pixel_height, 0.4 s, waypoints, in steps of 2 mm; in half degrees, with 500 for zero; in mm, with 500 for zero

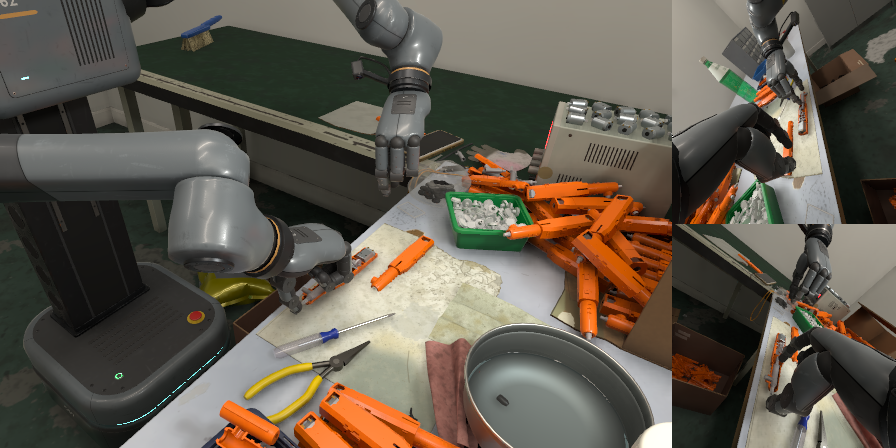R -18 413 443, 12 98 14, 74 -19 65, 35, tips 17 11 124, 27 82 125, 6 44 75, -13 40 67. L 95 352 614, 8 99 -12, 25 10 96, 4, tips 17 -32 124, 25 -61 124, 6 -44 75, -13 -40 67. Camera 1192, 1 57 82, 100 -2 0

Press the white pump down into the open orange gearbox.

R316289387500498499502t500499500i500502500m500500500r500500500 L391182420500500501499t500499500i500500500m500500499r500500500
